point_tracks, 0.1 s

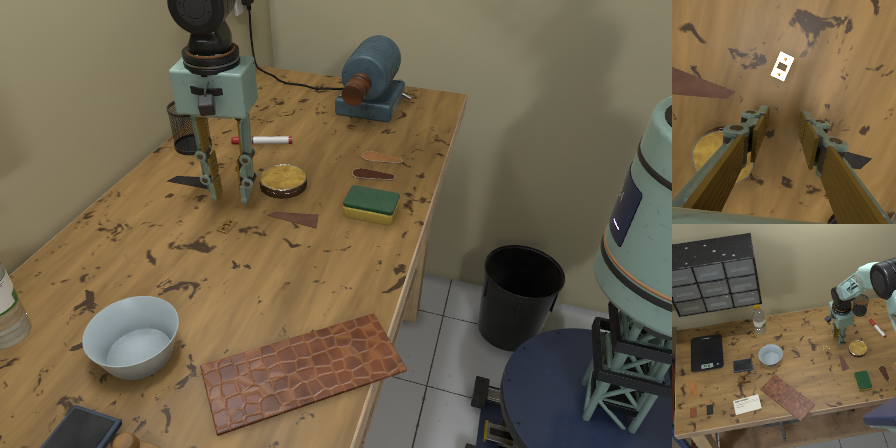R -198 -70 1017, 0 79 62, -99 -9 12, 44. Camera 613, 0 -79 -62
0: (220.8, 128.5, 0.943)
1: (245.5, 187.3, 1.013)
2: (212.7, 184.3, 1.021)

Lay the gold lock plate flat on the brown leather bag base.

0: (221.0, 128.5, 0.943)
1: (245.6, 187.3, 1.013)
2: (212.8, 184.2, 1.021)
